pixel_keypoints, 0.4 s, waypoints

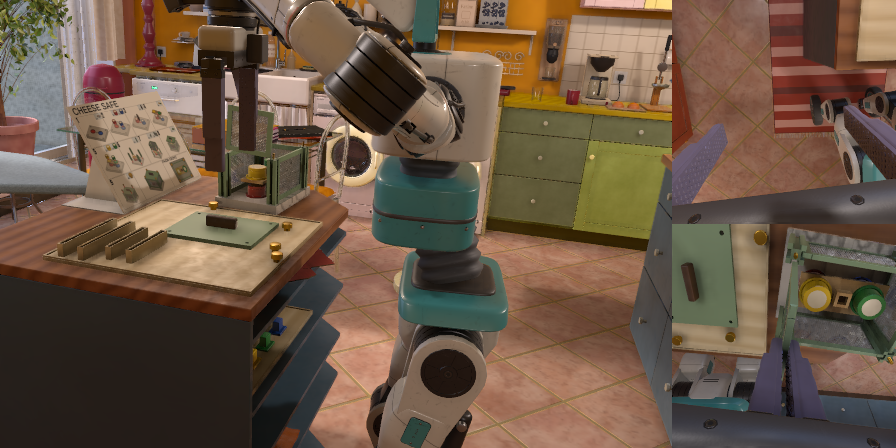R -216 -281 1551, 21 95 21, 34 -28 90, 5. L -144 -101 859, -5 95 32, 16 -31 94, 128. Base. Camera 1356, 5 -95 -32

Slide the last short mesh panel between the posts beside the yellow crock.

R402265502412338504415336499 L396258500 B500500500
